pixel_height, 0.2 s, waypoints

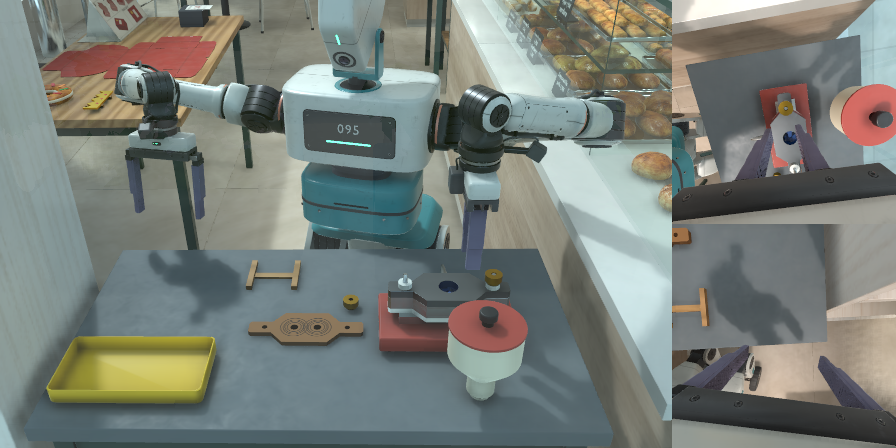R -373 694 1213, -3 99 -13, -97 0 23, 128. L 211 629 925, 0 100 -1, -5 -1 -100, 42. Base. Camera 788, -1 52 85, 100 3 0

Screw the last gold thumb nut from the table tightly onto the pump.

R169208094 L451251157500482500500 B500500500
